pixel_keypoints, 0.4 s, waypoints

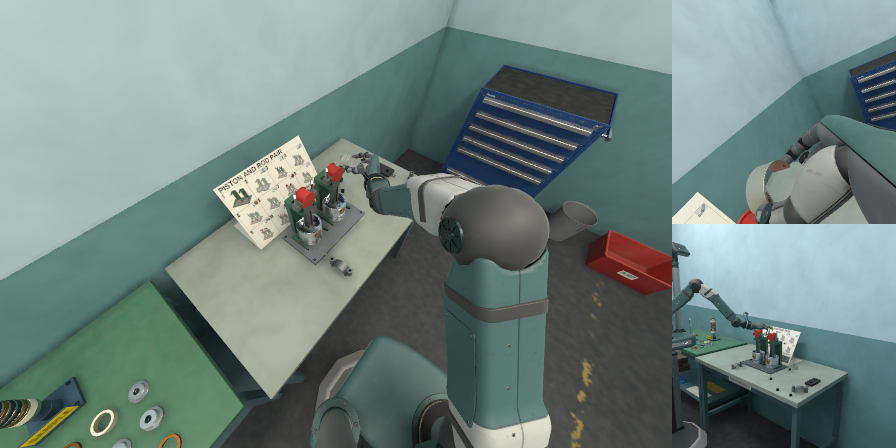R 55 -213 764, -69 -32 65, 65 -66 37, 33, tips 14 14 124, 15 79 125, 6 45 63. Base. Head 40 55. Camera 841, 0 -57 -82

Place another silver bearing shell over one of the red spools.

R529425571498414546505406541t502511499i502489499m500500501 B500500500
